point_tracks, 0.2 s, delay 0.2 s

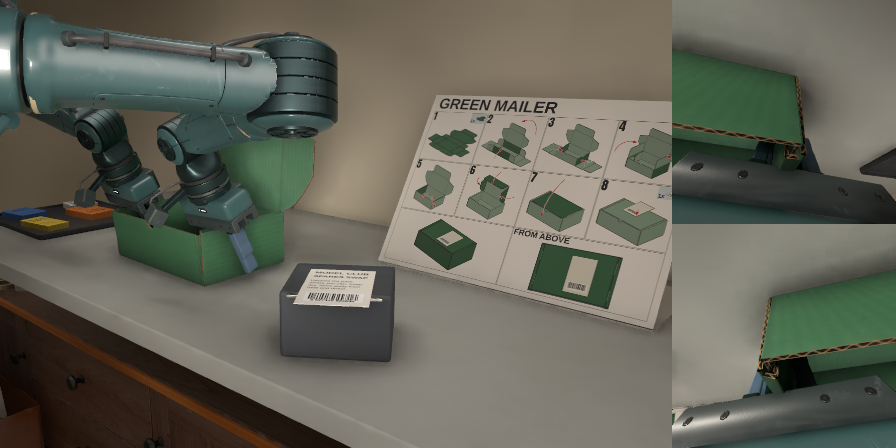R -141 57 957, 30 83 47, -74 -11 67, 22. L -322 21 1118, 25 82 52, -72 -19 66, 22. Base. Camera 1159, 0 -97 -23
0: (210.3, 192.5, 0.900)
1: (250.4, 262.6, 0.943)
2: (232.6, 258.4, 0.971)
10: (123.6, 176.4, 1.056)
11: (146.2, 232.3, 1.131)
12: (158.8, 237.2, 1.104)
base: (0.000, 0.000, 0.000)

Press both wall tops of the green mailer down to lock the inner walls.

0: (211.0, 194.7, 0.895)
1: (253.6, 263.4, 0.938)
2: (235.9, 259.5, 0.966)
10: (121.3, 189.2, 1.059)
11: (145.0, 242.4, 1.138)
12: (157.6, 247.9, 1.111)
